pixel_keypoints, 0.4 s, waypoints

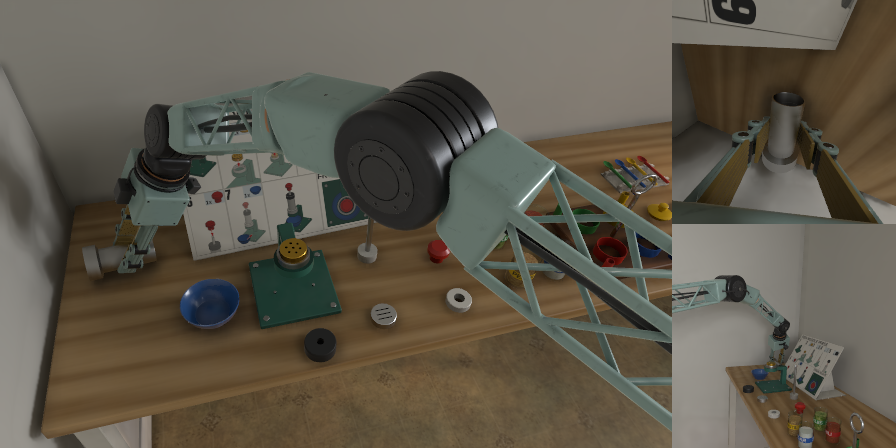R -428 57 999, -51 61 61, 39 79 -47, 48. Camera 802, 3 -71 -70

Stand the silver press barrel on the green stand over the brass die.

R315426387312481408321513410
